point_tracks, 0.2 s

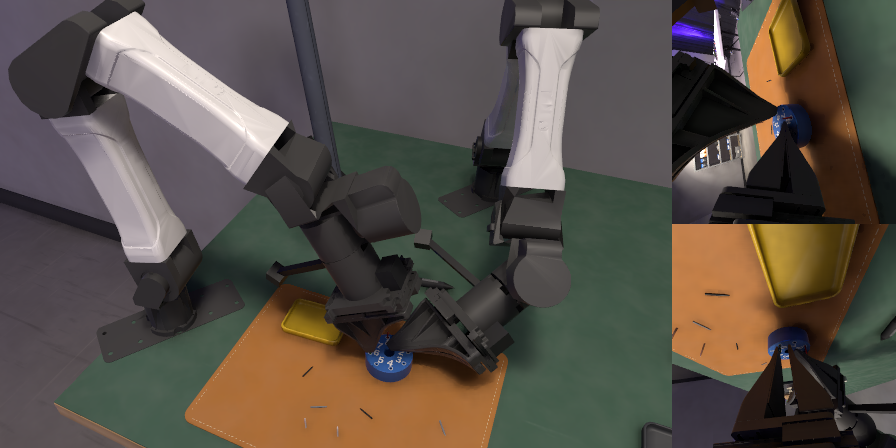R 41 147 662, 47 79 40, 36 -59 73, 12. L 76 150 671, -76 64 5, 49 53 69, 0. Camera 567, -2 -78 -62
0: (321.2, 268.6, 0.614)
1: (363.2, 349.8, 0.650)
2: (371.2, 330.9, 0.673)
10: (467.5, 280.7, 0.665)
11: (397.7, 343.6, 0.678)
12: (391.2, 337.7, 0.664)

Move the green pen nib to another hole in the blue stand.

0: (321.9, 268.0, 0.615)
1: (362.6, 350.4, 0.650)
2: (371.8, 332.1, 0.671)
10: (467.4, 280.8, 0.665)
11: (397.5, 343.7, 0.678)
12: (391.1, 337.8, 0.664)
